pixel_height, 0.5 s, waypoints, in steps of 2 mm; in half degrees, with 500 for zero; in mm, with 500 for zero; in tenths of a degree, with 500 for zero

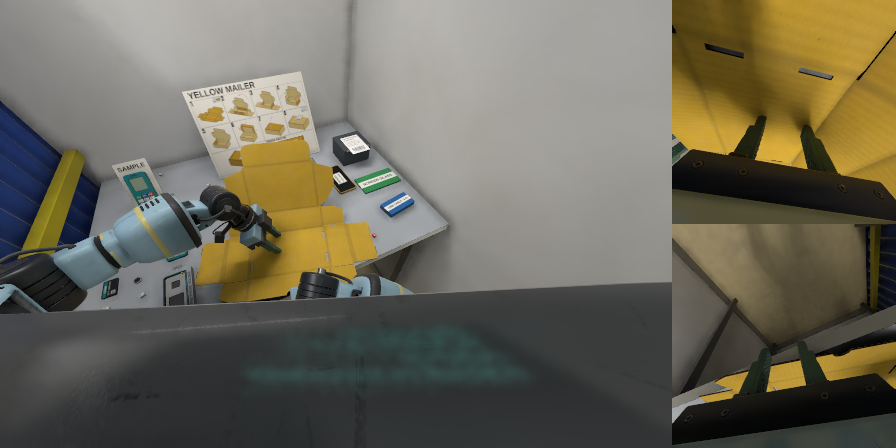R -47 577 212, -6 93 35, -99 0 -17, 37. L -180 569 370, 42 90 7, -17 0 99, 49. Base. Camera 1436, 0 79 61, 100 0 0

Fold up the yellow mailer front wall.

R314274453478500496500 L276243428500500501500 B500500500
